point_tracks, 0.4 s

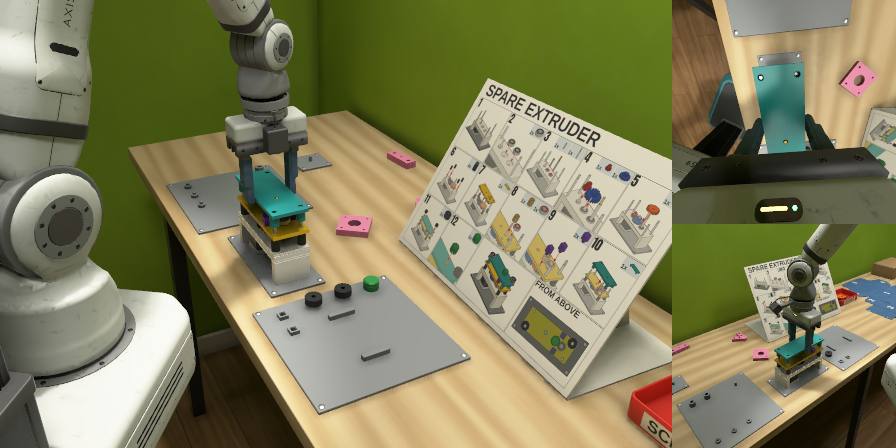R -101 -52 1027, 0 87 49, 89 -22 39, 57. Base. Camera 568, 0 -88 -48
0: (264.8, 114.6, 0.968)
1: (245.5, 194.3, 1.012)
2: (292.1, 184.1, 1.042)
base: (0.000, 0.000, 0.000)

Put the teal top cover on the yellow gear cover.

0: (265.2, 121.1, 0.973)
1: (249.0, 199.4, 1.018)
2: (289.4, 190.5, 1.045)
